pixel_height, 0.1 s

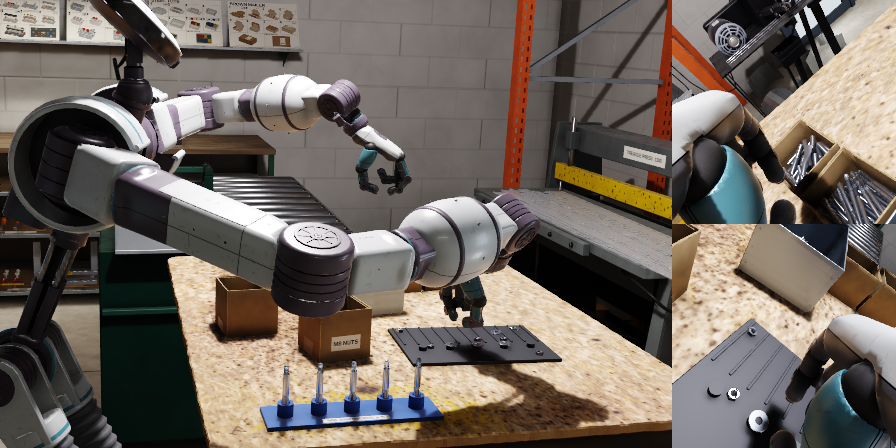R 268 554 1659, 1 100 -3, -35 4 93, 17, tips 24 32 133, 26 84 135, 8 54 93. L 130 393 2149, 0 100 0, -100 0 0, 8, tips 24 -38 133, 26 -79 136, 9 -54 93. Base. Camera 615, 1 21 98, 100 -4 0

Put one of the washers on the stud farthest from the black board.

R459326055500500500500t500500500i500500500m500500500 L382193222500500500499t500500500i500500500m500500500 B500500500
